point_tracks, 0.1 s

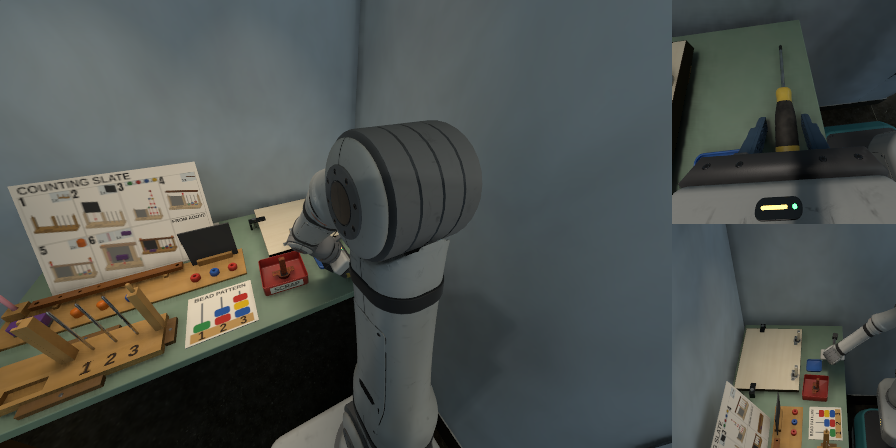R 64 132 673, 61 46 64, 39 53 -75, 49. Base. Camera 515, 0 -82 -58
0: (331.2, 251.7, 0.596)
1: (351.1, 259.3, 0.699)
2: (361.6, 274.8, 0.647)
base: (0.000, 0.000, 0.000)

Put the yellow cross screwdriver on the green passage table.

0: (331.2, 251.7, 0.596)
1: (349.2, 256.6, 0.709)
2: (363.8, 278.1, 0.637)
